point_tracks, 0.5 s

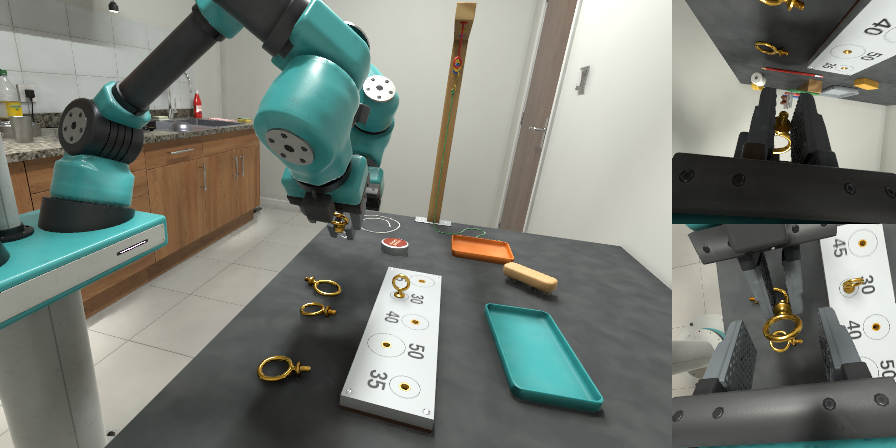R 1 -18 534, 16 45 88, 96 15 -25, 55. L 10 5 590, -24 88 -42, 96 15 -24, 16. Camera 331, 6 -94 -33
0: (319.0, 158.7, 0.429)
1: (310.4, 206.4, 0.544)
2: (361.2, 213.9, 0.525)
10: (357.5, 163.7, 0.640)
11: (352.5, 228.1, 0.586)
12: (330.0, 224.6, 0.595)

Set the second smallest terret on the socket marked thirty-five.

0: (319.9, 167.6, 0.444)
1: (313.2, 212.9, 0.557)
2: (359.3, 219.2, 0.540)
10: (357.5, 163.7, 0.641)
11: (347.4, 227.3, 0.588)
12: (335.0, 225.4, 0.593)
